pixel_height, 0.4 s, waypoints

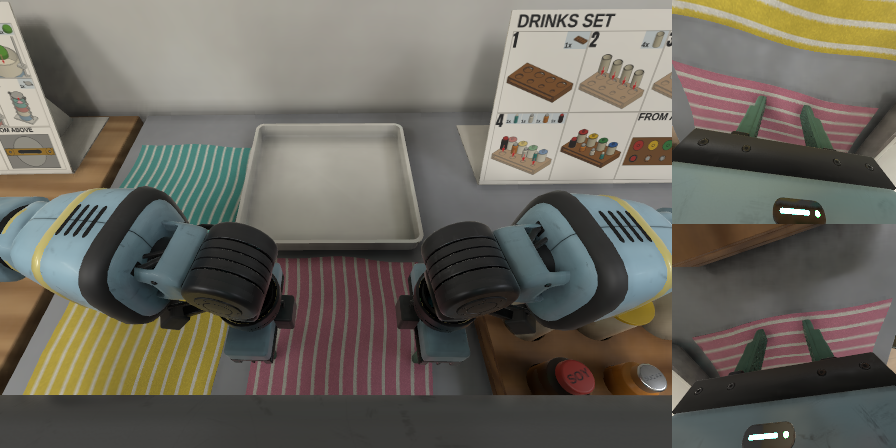R 121 472 130, 0 100 -1, -2 -1 -100, 51. L -96 472 134, 0 100 2, 3 -2 100, 49. Base. Head 0 55. Camera 486, 0 82 57, 100 0 0

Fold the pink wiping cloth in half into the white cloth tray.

R417335011500500500497 L271332011499500500500 B500500500
